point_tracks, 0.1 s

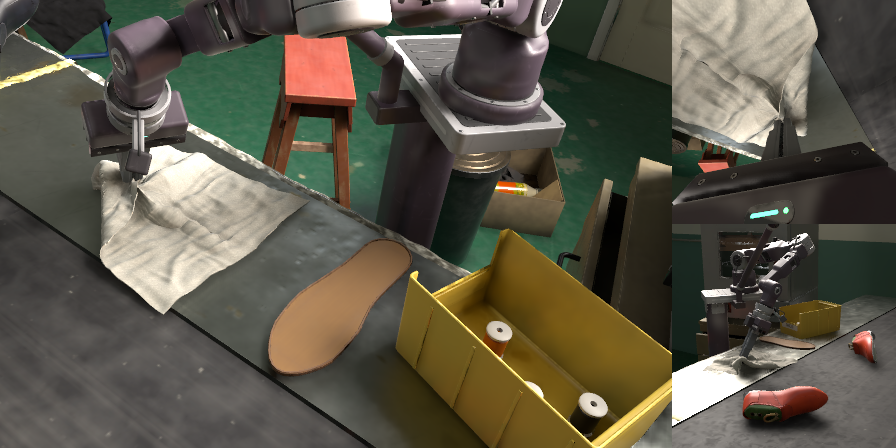R -271 -72 885, -31 38 87, -89 20 -40, 3. Camera 1380, 11 -76 -64
0: (134.3, 122.0, 0.781)
1: (139.0, 167.4, 0.890)
2: (121.7, 170.3, 0.881)

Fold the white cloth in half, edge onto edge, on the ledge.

0: (135.2, 124.3, 0.788)
1: (137.8, 169.2, 0.896)
2: (121.5, 172.3, 0.887)
